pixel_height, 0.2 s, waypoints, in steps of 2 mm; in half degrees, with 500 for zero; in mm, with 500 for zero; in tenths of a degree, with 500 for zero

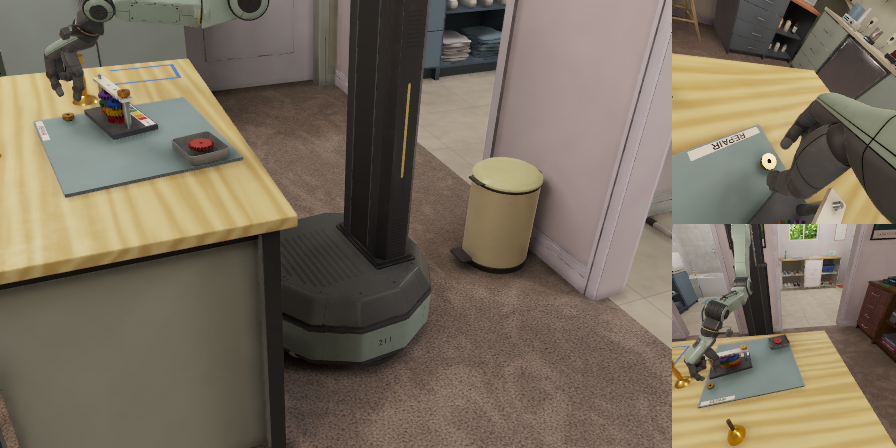R -664 589 1577, -3 100 -6, -88 1 48, 23, tips 19 27 149, 20 85 150, 8 53 89, -13 48 80. Base. Camera 1418, 1 52 85, 100 -2 0

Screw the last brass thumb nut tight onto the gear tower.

R065099402500513501499t499500500i500499500m500499501r500500500 B500500500
